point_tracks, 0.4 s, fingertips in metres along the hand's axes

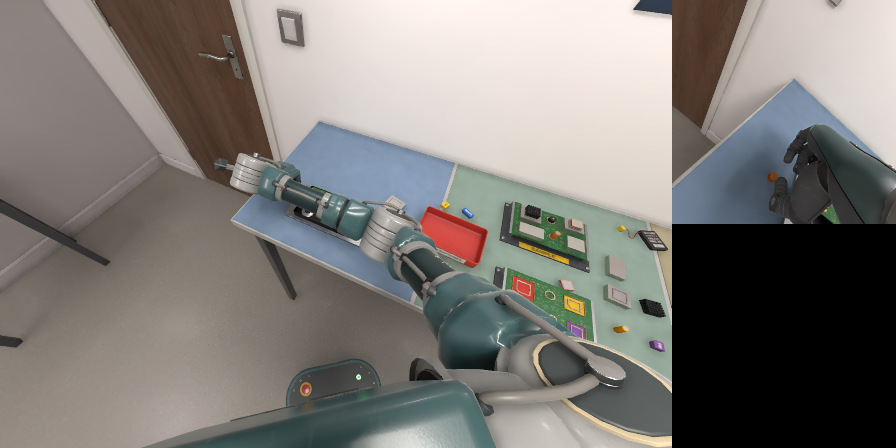R -157 -104 740, 2 48 88, 34 -83 44, 10, tips 18 29 106, 18 65 108, 6 43 74, -10 40 66, -21 39 59. Base. Head -11 57. Camera 587, 0 -55 -84
0: (274.0, 161.2, 0.635)
1: (281.5, 192.7, 0.733)
2: (285.8, 185.1, 0.747)
3 thumb: (0.018, 0.029, 0.106)
4 index: (0.018, 0.065, 0.108)
5 middle: (0.006, 0.043, 0.074)
6 ring: (-0.010, 0.040, 0.066)
7 little: (-0.021, 0.039, 0.059)
base: (0.000, 0.000, 0.000)
head: (-0.191, 0.986)

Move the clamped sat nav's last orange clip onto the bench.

0: (294.6, 157.1, 0.608)
1: (300.5, 190.5, 0.706)
2: (299.6, 182.2, 0.720)
3 thumb: (0.018, 0.028, 0.107)
5 middle: (0.006, 0.043, 0.075)
6 ring: (-0.010, 0.040, 0.065)
